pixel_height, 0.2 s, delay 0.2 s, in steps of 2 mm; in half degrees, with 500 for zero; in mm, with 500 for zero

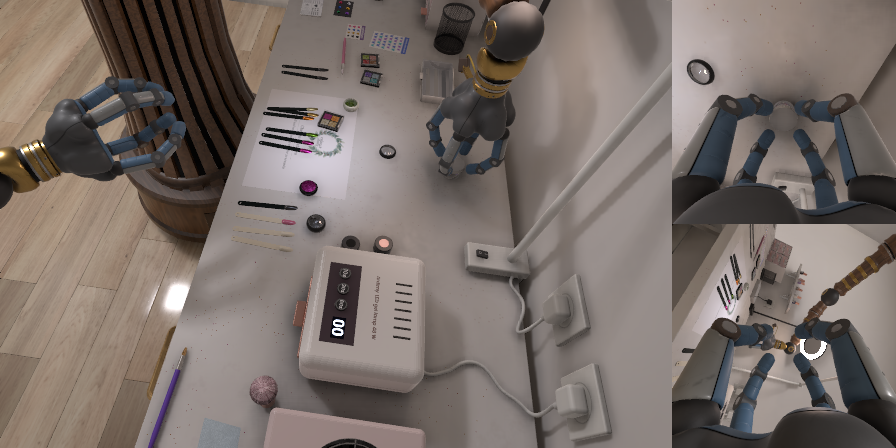R -253 514 545, 80 0 61, 25 -91 -33, 50, tips 0 -35 179, 35 0 179, 0 35 179, -35 0 179. L 291 645 589, 0 100 0, 62 0 79, 49, tips 0 34 179, 34 0 178, 0 -34 179, -34 0 179. Camera 1442, 6 84 54, 100 -7 0

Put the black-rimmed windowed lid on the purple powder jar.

R163110464500500500499t500500500i500500500m500500500r500500500 L445144411500466500499t500500500i499500500m500500500r500500500
